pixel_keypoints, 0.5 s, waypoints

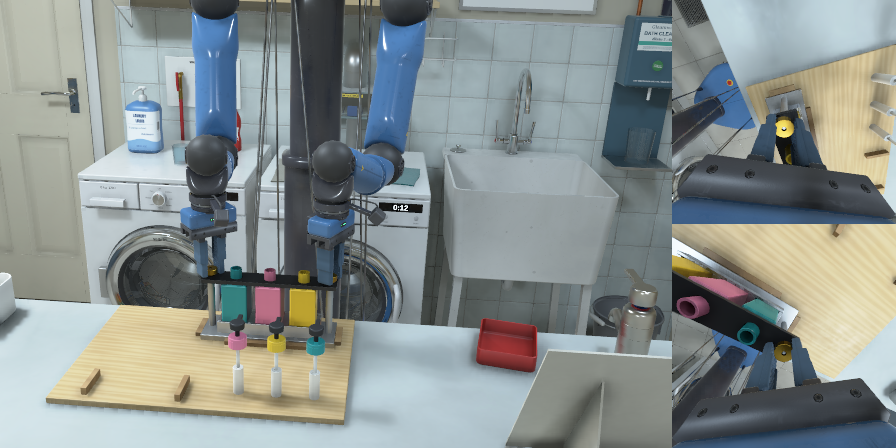R -242 84 1326, -3 94 35, -81 18 -56, 24. L -11 96 1312, -3 93 35, -50 29 -81, 24. Base. Camera 698, 3 -94 -35

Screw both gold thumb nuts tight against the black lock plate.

R372476500390558504359568495 L495485500485581496501565505 B500500500
